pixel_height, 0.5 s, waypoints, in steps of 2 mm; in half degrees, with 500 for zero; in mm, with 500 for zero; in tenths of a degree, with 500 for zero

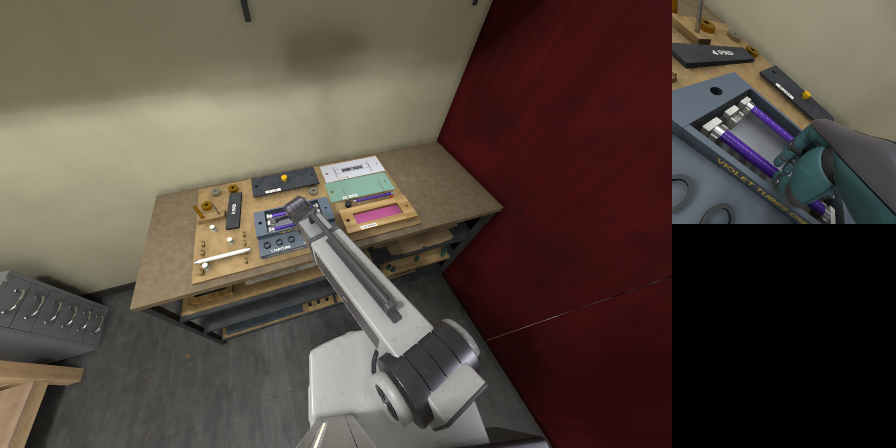R -174 769 592, 1 100 -1, -29 1 96, 3, tips 15 40 121, 23 60 122, 6 57 121, -8 31 75, -18 32 67. Base. Camera 1657, 0 80 60, 100 0 0

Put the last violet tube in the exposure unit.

R311210458500501500518t500490501i500506500m500508501r500500502l500500502 B500500500
